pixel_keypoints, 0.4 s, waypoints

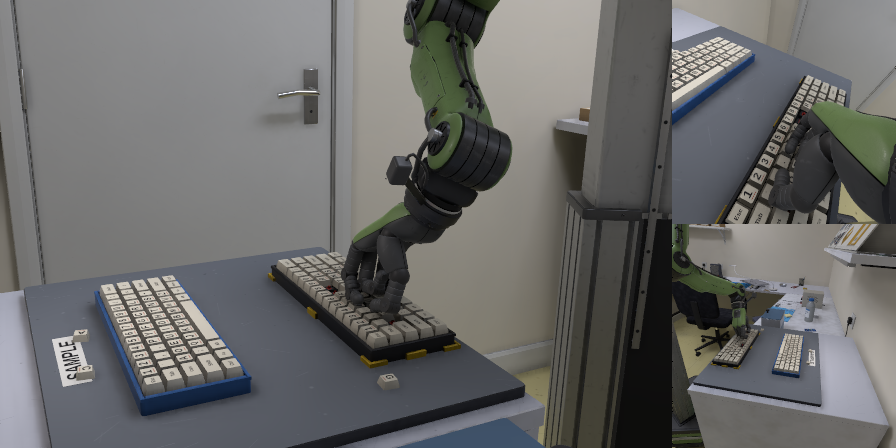R 35 103 834, -20 98 1, -50 -11 86, 12, tips 17 27 106, 18 66 107, 6 44 74, -10 41 66. Base. Camera 364, 1 -96 -28

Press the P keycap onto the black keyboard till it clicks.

R549471500538628496521619500t500500501i497507506m499500500r500500500 B500500500
